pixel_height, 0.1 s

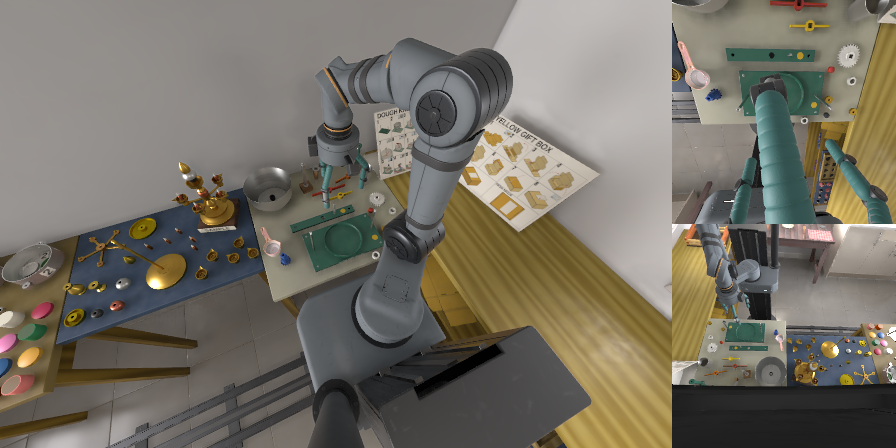R 4 518 449, 0 100 0, 41 0 91, 127. Base. Head -22 58. Camera 822, 0 85 53, 100 0 0

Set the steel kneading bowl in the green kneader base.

R329187292501501500461 B500500500 E501499
